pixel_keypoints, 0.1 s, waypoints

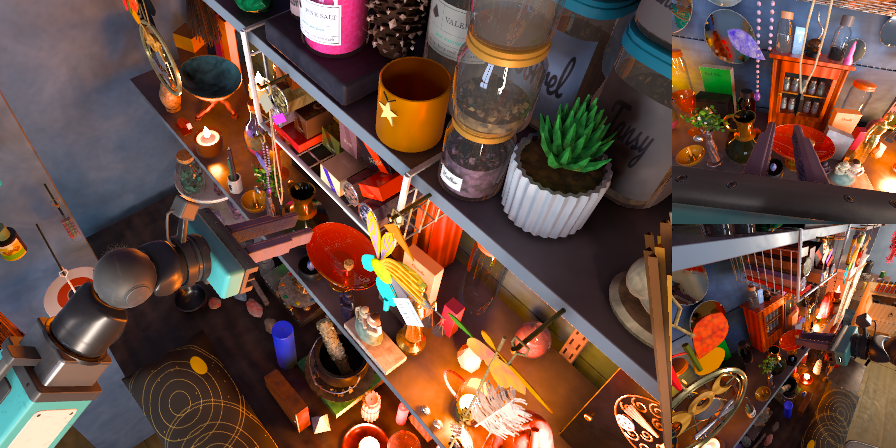R -60 7 873, 73 -22 64, 61 62 -49, 27. Camera 1274, 0 -62 -79

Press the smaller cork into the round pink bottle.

R422566481477525487496555486
